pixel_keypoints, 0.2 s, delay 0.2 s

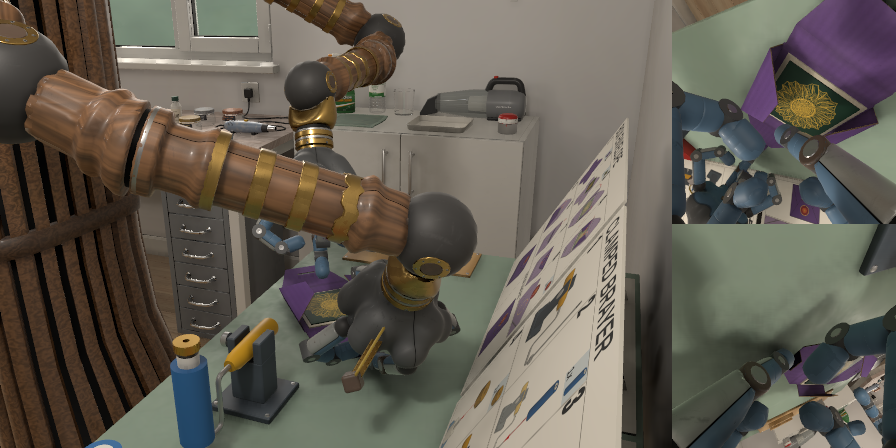R 46 171 859, -16 57 81, -26 -81 52, 14, tips 0 1 179, 34 0 133, 0 34 132, -34 0 132. L -21 64 1006, 7 99 -14, -7 15 99, 15, tips 0 0 179, 34 0 132, 0 -34 132, -34 0 132. Base. Camera 475, -2 -94 -35

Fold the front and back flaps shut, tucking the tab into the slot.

R556632500540717498531677501t500499500i500500500m501500501r500500500 L463432582472538582475535590t500500500i500500500m500500500r500500500 B500500500
